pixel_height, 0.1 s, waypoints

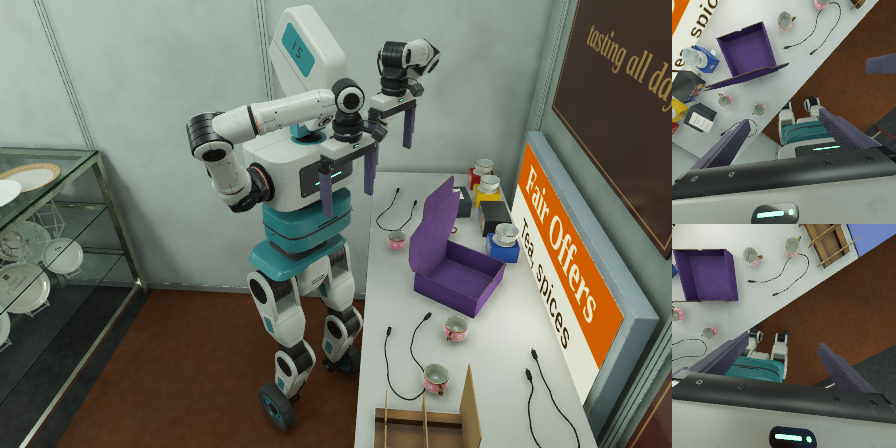R 14 591 950, 0 100 0, -73 0 -69, 128. L 135 568 1161, 0 100 0, -73 0 -69, 128. Base. Camera 1030, -2 57 82, 100 3 0

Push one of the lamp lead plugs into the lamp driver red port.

R347199439500500500500 L389150462500500500500 B509500500
